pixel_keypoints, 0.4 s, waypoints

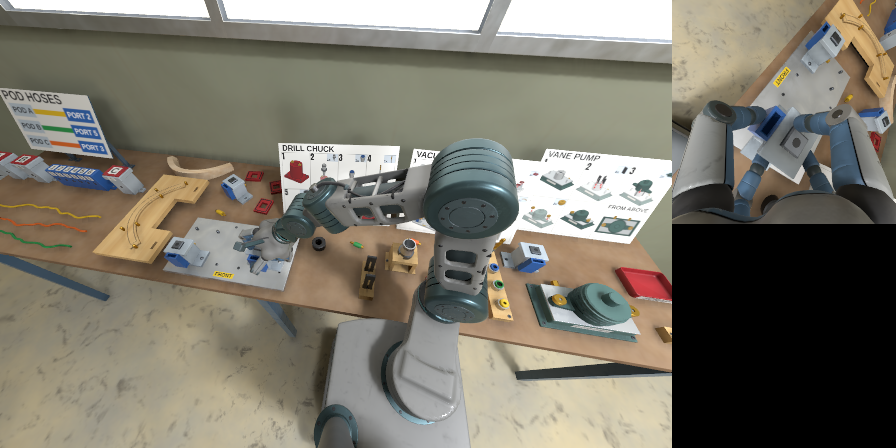R -215 78 645, -57 36 74, 23 -79 57, 70, tips 0 -44 157, 30 0 153, 0 45 157, -36 0 155. Base. Head 10 54. Camera 1548, 0 -59 -81

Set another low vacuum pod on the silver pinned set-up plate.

R439532566419568561428535545t500515496i496500499m504475492r509499498 B500500500
